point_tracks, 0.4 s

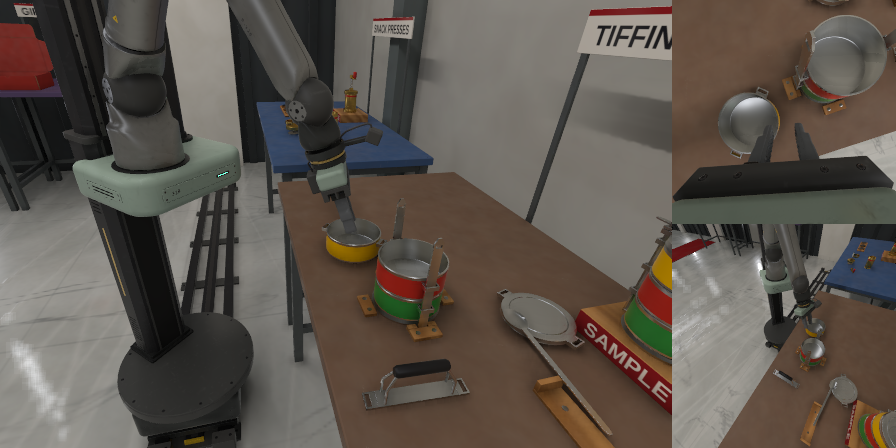R 25 -6 668, 30 84 46, 0 48 -88, 30. Base. Camera 428, 4 -87 -48
0: (328.6, 161.7, 0.613)
1: (347.9, 213.7, 0.690)
2: (348.8, 226.3, 0.646)
base: (0.000, 0.000, 0.000)

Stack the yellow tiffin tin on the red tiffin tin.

0: (325.4, 161.9, 0.624)
1: (344.2, 212.7, 0.703)
2: (345.9, 224.9, 0.659)
